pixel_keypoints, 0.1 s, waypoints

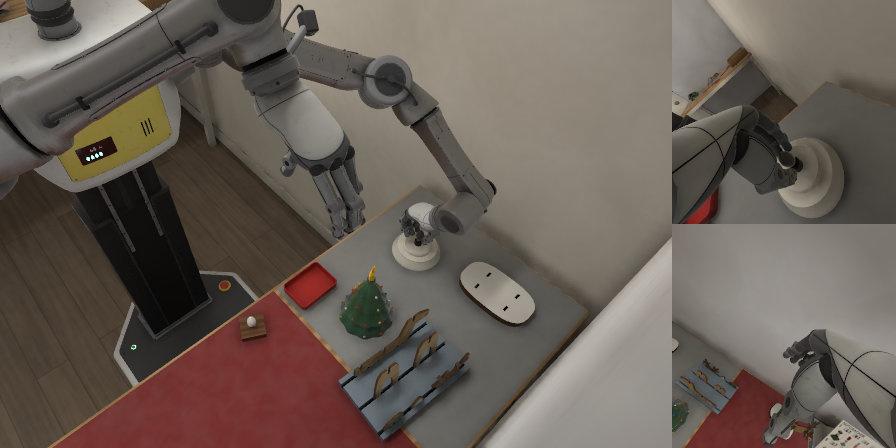R -19 -42 621, -2 62 78, 67 59 -45, 104, tips 9 -10 133, 25 112 135, 7 113 135, -11 113 131. L 227 30 1299, -2 63 78, 55 65 -52, 26, tips 15 -29 134, 25 -72 135, 7 -72 135, -11 -73 132. Base. Camera 1111, 2 -62 -78

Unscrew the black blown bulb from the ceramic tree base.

R484340500455412500517493500 L590471498583522499582505498t500500500i500500500m500500500 B500500500
